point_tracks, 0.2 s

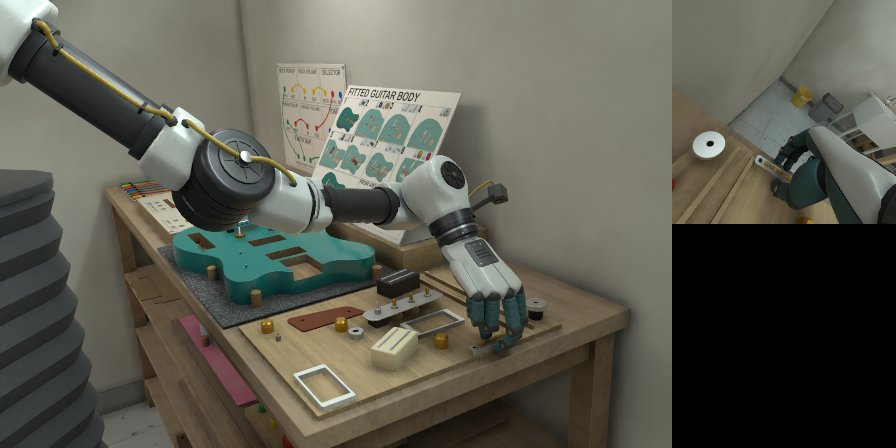R 219 153 833, 7 95 30, 49 23 -84, 19, tips 15 30 124, 24 64 125, 6 63 125, -10 40 66, -21 39 59. Base. Camera 1272, -7 -95 -30
0: (494.8, 252.8, 0.796)
1: (484.3, 328.8, 0.849)
2: (504.4, 339.8, 0.816)
3: (0.015, 0.030, 0.124)
4: (0.024, 0.064, 0.125)
5: (0.006, 0.063, 0.125)
6: (-0.010, 0.040, 0.066)
7: (-0.021, 0.039, 0.059)
base: (0.000, 0.000, 0.000)

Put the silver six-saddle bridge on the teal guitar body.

0: (495.2, 253.3, 0.796)
1: (484.7, 329.2, 0.849)
2: (504.9, 340.2, 0.816)
3: (0.015, 0.029, 0.124)
5: (0.006, 0.064, 0.125)
